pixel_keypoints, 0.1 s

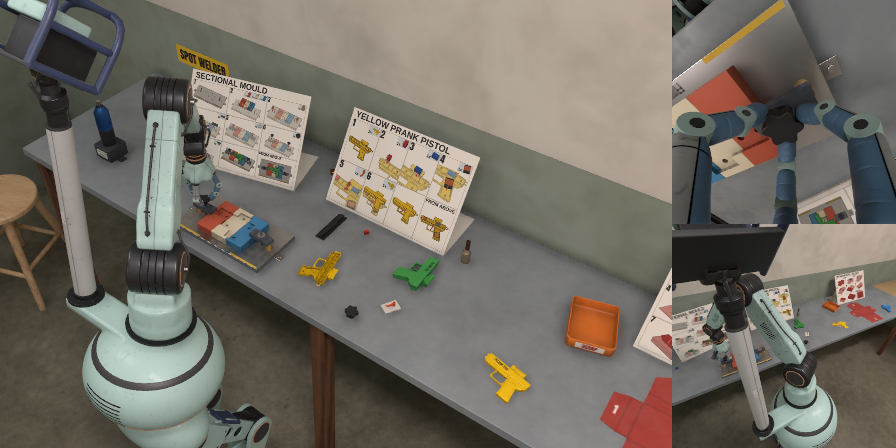R -394 -75 2081, 1 74 67, 12 -67 73, 29, tips 0 -24 145, 19 10 146, -18 14 146. Base. Camera 1444, 0 -73 -68

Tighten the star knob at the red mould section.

R361414499363466503371457495t500512495i482491491m516484490 B500500500
